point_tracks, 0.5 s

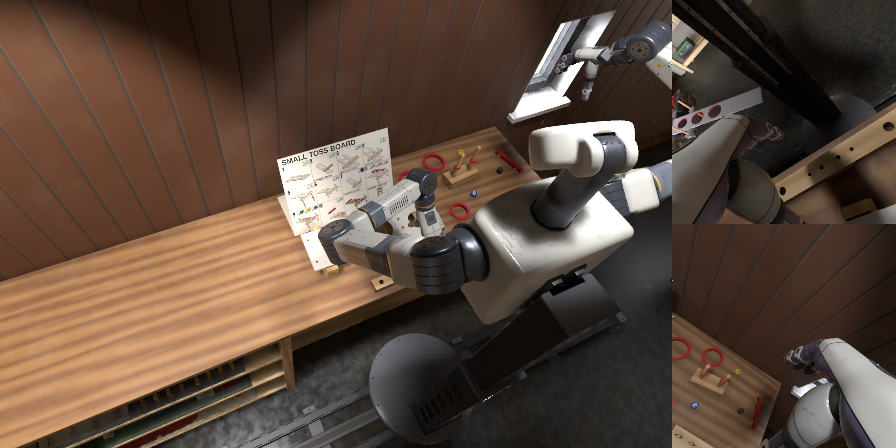R 668 -398 1220, -6 54 84, -40 -78 48, 96, tips 15 -12 123, 21 106 124, 4 106 125, -13 107 122, -28 104 102. L 274 51 1404, -6 44 90, -45 -82 37, 96, tips 15 12 123, 21 -106 124, 4 -106 125, -13 -107 122, -28 -104 102. Base. Camera 1362, 6 -54 -84
0: (594.4, 44.8, 1.120)
1: (584.5, 95.6, 1.192)
2: (557.2, 70.1, 1.248)
3: (0.015, -0.012, 0.123)
4: (0.021, 0.106, 0.124)
5: (0.004, 0.106, 0.125)
6: (-0.013, 0.107, 0.122)
7: (-0.028, 0.104, 0.102)
10: (428.3, 222.5, 1.296)
11: (409.9, 224.0, 1.425)
12: (428.3, 253.6, 1.383)
13: (0.015, 0.012, 0.123)
14: (0.021, -0.106, 0.124)
15: (0.004, -0.106, 0.125)
16: (-0.013, -0.107, 0.122)
17: (-0.028, -0.104, 0.102)
base: (0.000, 0.000, 0.000)

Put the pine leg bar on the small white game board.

0: (594.3, 44.8, 1.120)
1: (584.5, 95.6, 1.192)
2: (557.2, 70.1, 1.248)
10: (429.2, 225.8, 1.283)
11: (411.0, 231.8, 1.411)
12: (429.9, 260.5, 1.356)
